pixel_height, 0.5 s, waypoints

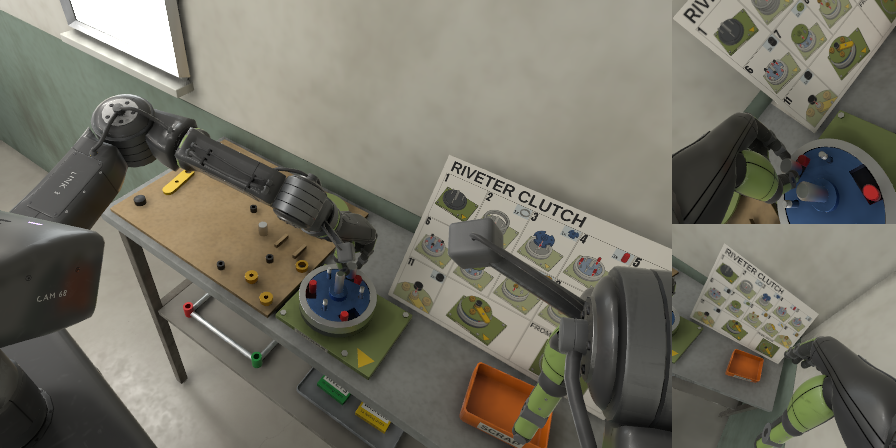R 213 354 183, 0 100 0, 67 0 74, 96, tips 15 -12 123, 21 106 124, 4 106 125, -13 107 122, -28 104 102. L 74 644 543, 1 100 0, -84 1 -54, 6, tips 16 -32 124, 16 -61 126, 7 -45 63, -11 -43 56, -22 -42 51. Base. Camera 736, 5 70 71, 100 -7 0

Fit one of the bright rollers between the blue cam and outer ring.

R554377382 L351266088500500500494t502483494i503518494m500500500r500500500l501501501 B500500500
